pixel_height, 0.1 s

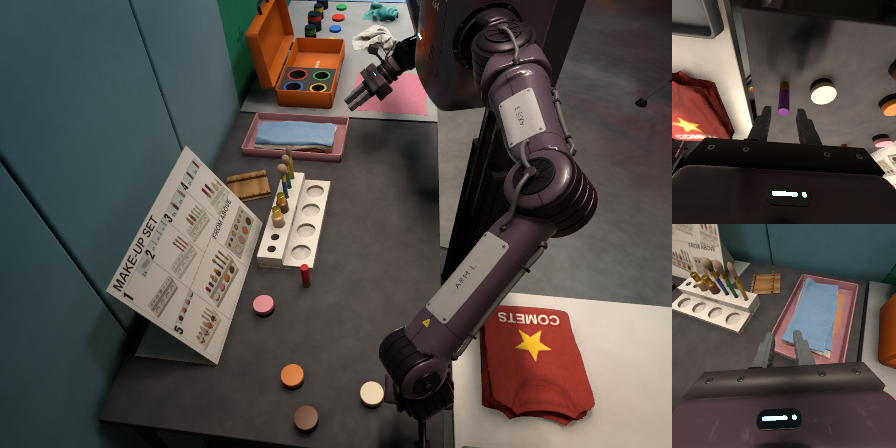R 20 793 1199, -78 57 -25, -30 1 95, 26. L 118 861 354, 5 92 38, -99 0 13, 36. Base. Camera 963, -2 74 67, 100 3 0

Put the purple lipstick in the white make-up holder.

R350102170 L412390099500500500500 B500500500
